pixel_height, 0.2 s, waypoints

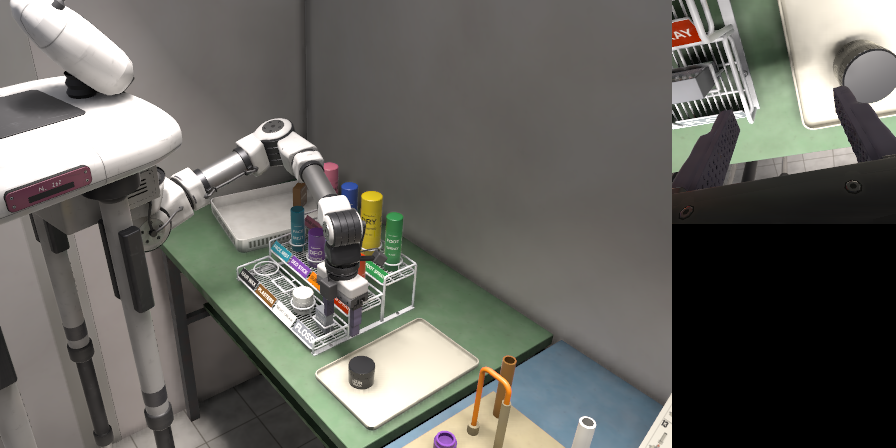R 19 850 1051, 0 100 0, 62 0 -78, 74. Base. Camera 958, 0 51 86, 100 -1 0

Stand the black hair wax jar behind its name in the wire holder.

R354337098499503499500
